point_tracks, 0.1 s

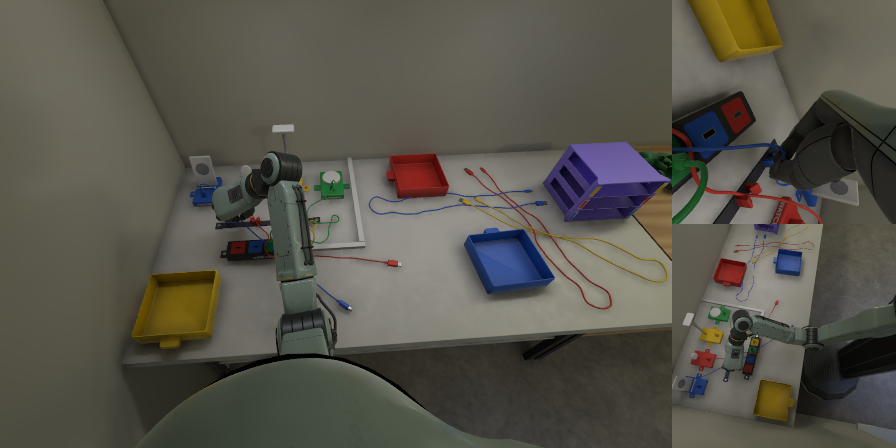R -264 -20 855, -16 21 96, -95 23 -21, 0, tips 20 46 150, 23 63 151, 8 53 77, -13 50 69. Base. Head -17 51. Camera 720, 0 -62 -78
0: (231.1, 203.8, 0.739)
1: (241.6, 214.9, 0.857)
2: (234.2, 216.5, 0.853)
3: (0.020, 0.046, 0.150)
4: (0.023, 0.063, 0.151)
5: (0.008, 0.053, 0.077)
6: (-0.013, 0.050, 0.069)
base: (0.000, 0.000, 0.000)
head: (-0.298, 0.899)

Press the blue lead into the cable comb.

0: (221.1, 204.9, 0.738)
1: (236.1, 216.4, 0.856)
2: (228.5, 217.3, 0.853)
3: (0.020, 0.061, 0.145)
4: (0.025, 0.050, 0.146)
5: (0.008, 0.054, 0.075)
6: (-0.013, 0.052, 0.068)
head: (-0.295, 0.898)
